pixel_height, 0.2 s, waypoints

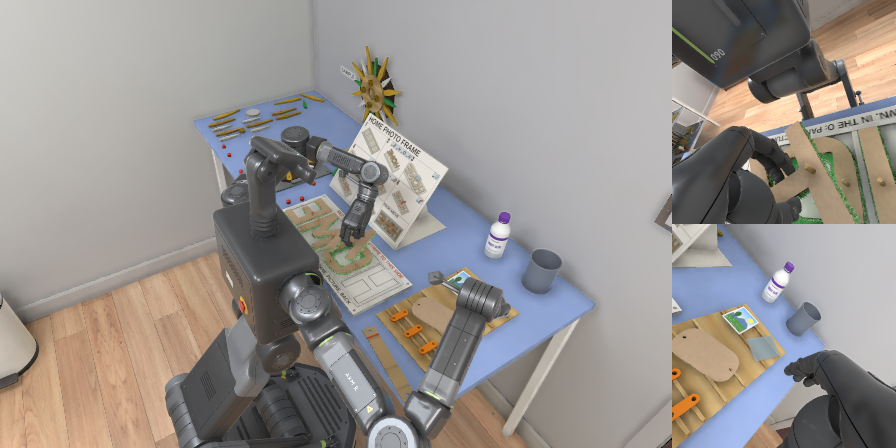R 327 861 634, 0 100 -1, 63 1 77, 96, tips 15 -12 123, 21 106 124, 4 106 125, -13 107 122, -28 104 102. L 51 976 1050, 0 100 0, 53 0 85, 22, tips 15 -29 124, 24 -65 125, 6 -65 125, -10 -43 56, -22 -42 51. Base. Camera 1068, 0 66 75, 100 0 0

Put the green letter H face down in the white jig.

R475322207501500500500t500500500r500500500 L365258089500541499486t503484496i499508498m500507497r500500500l500500500 B500500500
